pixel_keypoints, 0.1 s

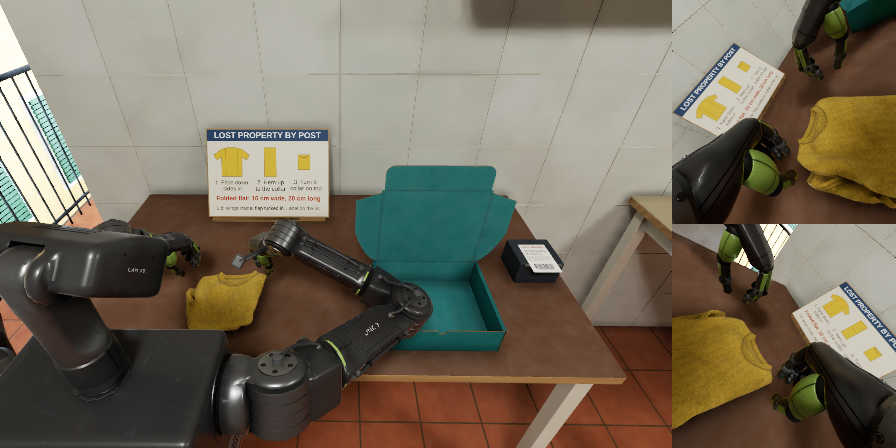R -191 115 979, -2 71 70, -60 -57 56, 22, tips 15 28 124, 21 66 125, 4 65 125, -12 66 122, -28 68 109. L -393 116 979, 3 71 70, -61 57 -55, 23, tips 15 -28 125, 21 -66 125, 4 -65 125, -13 -66 122, -28 -68 109. Base. Camera 1572, -1 -80 -60

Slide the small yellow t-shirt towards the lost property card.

R415524505425581497416563502t500500500i500500500m500500500r500499500l499500500 L346524506352581498367564503t500500500m500500500r500500500l500500500 B500500500
